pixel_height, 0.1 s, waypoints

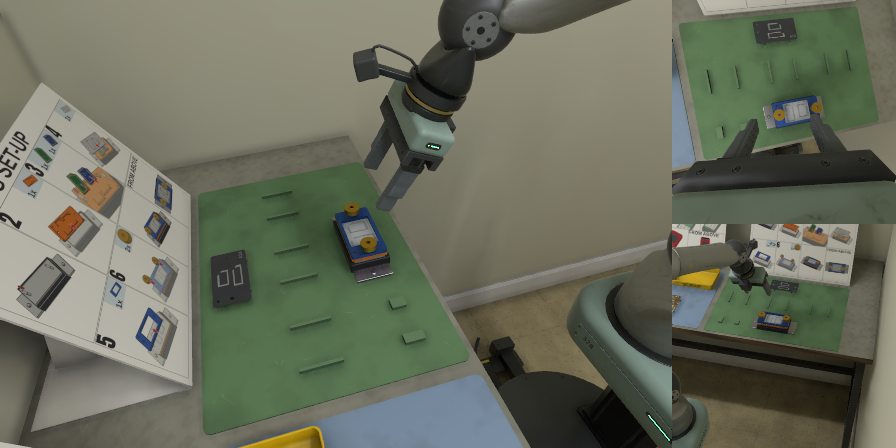R 39 331 453, -42 91 8, -15 -15 98, 70. Camera 498, -4 67 74, 100 6 0

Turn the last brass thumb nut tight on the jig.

done
